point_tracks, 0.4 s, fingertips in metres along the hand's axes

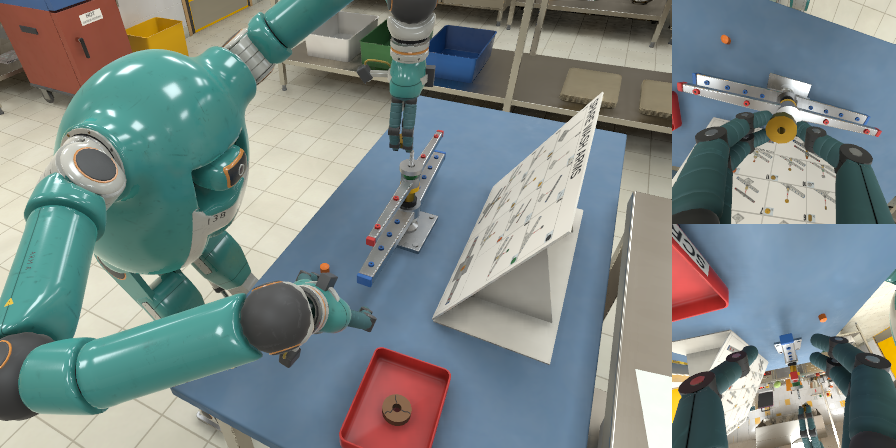R 8 115 708, 30 8 95, -86 -42 30, 58, tips 0 -38 146, 12 37 146, -12 37 147. L 122 -154 841, 5 75 66, 27 -64 72, 24, tips 0 20 145, 12 -21 146, -12 -21 146. Base. Camera 663, -4 -75 -66
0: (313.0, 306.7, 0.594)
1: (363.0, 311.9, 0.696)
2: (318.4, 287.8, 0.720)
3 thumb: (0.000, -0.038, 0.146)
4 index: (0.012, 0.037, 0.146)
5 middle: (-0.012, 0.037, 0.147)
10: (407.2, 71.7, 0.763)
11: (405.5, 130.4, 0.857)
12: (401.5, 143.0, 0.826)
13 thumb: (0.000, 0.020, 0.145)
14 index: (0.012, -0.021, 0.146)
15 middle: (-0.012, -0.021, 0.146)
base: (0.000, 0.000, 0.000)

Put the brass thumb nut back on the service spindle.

0: (313.1, 306.4, 0.594)
1: (363.1, 311.7, 0.696)
2: (318.5, 287.6, 0.720)
4 index: (0.012, 0.037, 0.147)
5 middle: (-0.012, 0.037, 0.146)
10: (415.6, 71.6, 0.768)
11: (411.8, 132.1, 0.857)
12: (411.3, 140.4, 0.836)
13 thumb: (0.000, 0.002, 0.138)
14 index: (0.012, -0.007, 0.141)
15 middle: (-0.012, -0.007, 0.142)
